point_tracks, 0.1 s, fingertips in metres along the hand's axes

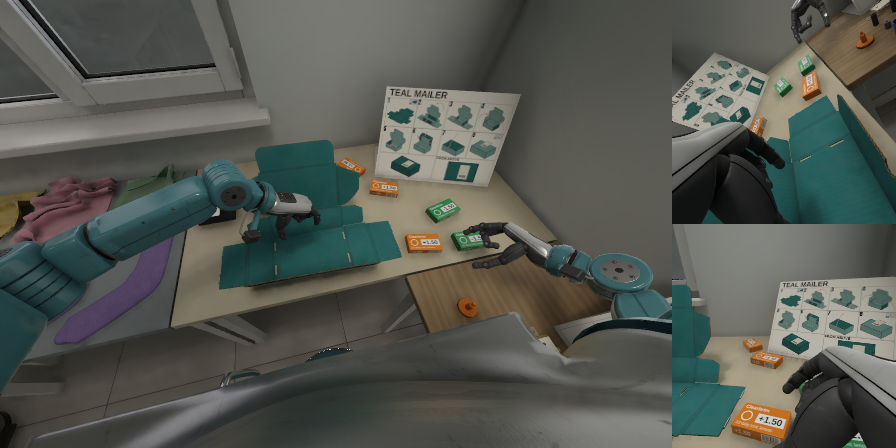R 337 58 549, -70 32 63, 3 -88 48, 48, tips 15 4 125, 15 90 126, 6 43 74. L -90 11 571, 0 57 82, -87 41 -28, 51, tips 15 -2 124, 15 -92 126, 7 -44 74. Base. Head -13 56. Camera 617, 0 -57 -83
0: (534.9, 232.2, 0.473)
1: (476.4, 260.0, 0.532)
2: (469.1, 234.1, 0.565)
3 thumb: (0.015, 0.004, 0.125)
4 index: (0.015, 0.090, 0.126)
5 middle: (0.006, 0.043, 0.074)
10: (292.3, 196.2, 0.472)
11: (286.7, 233.4, 0.561)
12: (312.2, 221.8, 0.581)
13 thumb: (0.015, -0.002, 0.124)
14 index: (0.015, -0.092, 0.126)
15 middle: (0.007, -0.044, 0.074)
base: (0.000, 0.000, 0.000)
head: (-0.220, 0.971)

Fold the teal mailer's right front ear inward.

0: (534.4, 232.0, 0.473)
1: (476.1, 259.8, 0.533)
2: (468.8, 234.0, 0.565)
5 middle: (0.006, 0.044, 0.074)
10: (292.0, 196.2, 0.472)
11: (286.5, 233.4, 0.561)
12: (312.1, 221.7, 0.581)
13 thumb: (0.015, -0.001, 0.124)
14 index: (0.015, -0.092, 0.125)
base: (-0.004, -0.001, -0.031)
